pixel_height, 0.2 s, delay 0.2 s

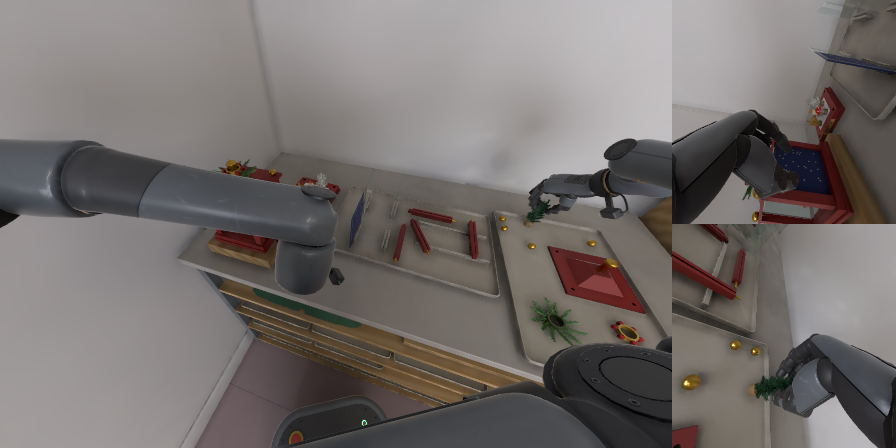R 596 433 478, 27 94 19, -58 0 82, 14, tips 17 32 123, 25 63 124, 6 61 124, -13 40 62. L -114 353 353, -59 66 46, -29 35 -89, 17, tips 17 -23 124, 25 -69 125, 6 -44 75, -13 -40 67. Base. Camera 516, 0 72 69, 100 0 0

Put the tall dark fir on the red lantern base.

R550198114500500500486t500504499i500497500m500498500r500501499 L284217163500500500499t500500499i500500500m500500500r500501500
